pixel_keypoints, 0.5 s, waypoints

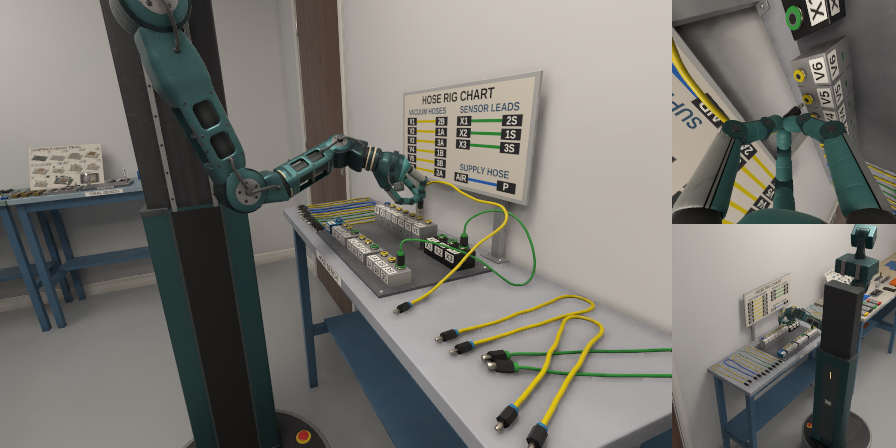R 215 -75 904, 70 52 49, -67 23 71, 3, tips 0 -10 151, 7 4 149, -10 6 151. Base. Camera 1230, -6 -95 -30

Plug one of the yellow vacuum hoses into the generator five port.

R551423506583461507578464501t500503498i499499499m506497497 B500500500
